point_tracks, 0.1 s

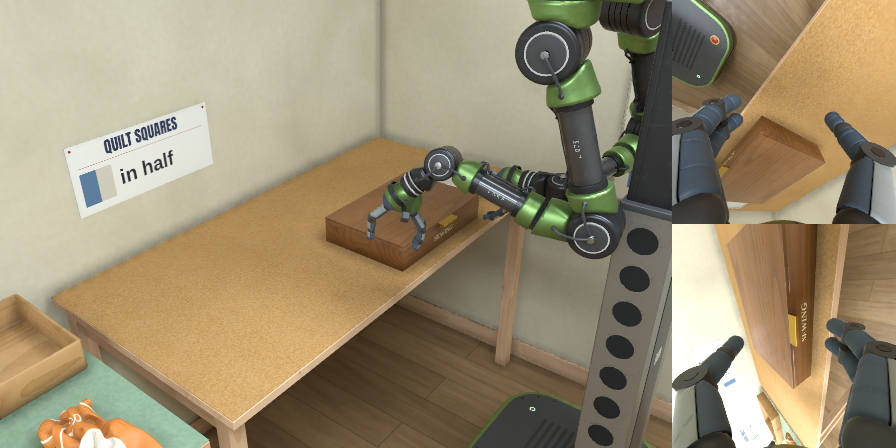R 400 -73 1807, -58 31 75, 49 87 2, 91, tips 0 -55 146, 12 54 147, -12 54 147. L 139 33 1574, -13 80 58, -99 -16 1, 92, tips 0 55 145, 12 -54 147, -12 -54 147. Base. Camera 965, -4 -88 -48
0: (513.6, 181.2, 1.717)
1: (469.7, 179.1, 1.806)
2: (489.3, 214.2, 1.808)
3: (0.000, -0.055, 0.146)
4: (0.012, 0.054, 0.147)
5: (-0.012, 0.054, 0.147)
10: (402.2, 195.6, 1.504)
11: (369.9, 233.1, 1.574)
12: (415.8, 240.7, 1.573)
13: (0.000, 0.055, 0.145)
14: (0.012, -0.054, 0.147)
15: (-0.012, -0.054, 0.147)
base: (0.000, 0.000, 0.000)

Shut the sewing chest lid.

0: (516.0, 168.8, 1.711)
1: (472.6, 172.1, 1.805)
2: (495.4, 205.8, 1.798)
10: (402.2, 195.6, 1.504)
11: (369.8, 233.0, 1.574)
12: (415.9, 240.7, 1.573)
13: (0.000, 0.056, 0.145)
14: (0.012, -0.055, 0.147)
